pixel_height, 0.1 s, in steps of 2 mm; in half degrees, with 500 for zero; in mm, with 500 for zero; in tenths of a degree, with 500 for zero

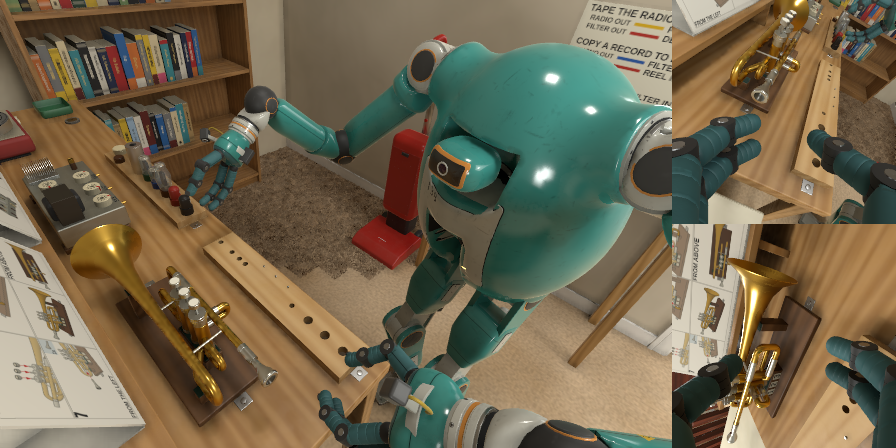R -249 434 604, -45 58 -68, 9 79 61, 67, tips 0 -42 145, 12 42 147, -12 42 147. L 35 424 218, -67 50 55, 45 -31 84, 36, tips 0 27 145, 12 -26 146, -12 -26 146. Base. Camera 1397, 4 63 77, 100 -6 0

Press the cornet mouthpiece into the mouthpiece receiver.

done
